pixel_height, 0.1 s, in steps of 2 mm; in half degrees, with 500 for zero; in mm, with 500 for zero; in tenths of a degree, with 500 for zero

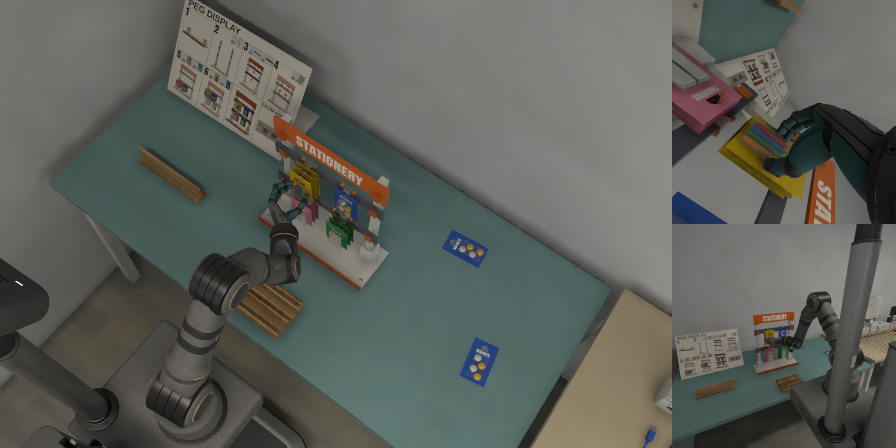R -38 1442 774, 59 9 80, -81 0 59, 35, tips 13 14 104, 21 62 105, 5 62 105. Base. Camera 2453, 3 90 43, 100 -4 0

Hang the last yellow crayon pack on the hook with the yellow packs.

R296190505500500500485t500504500i499498500m500498499 B500500500
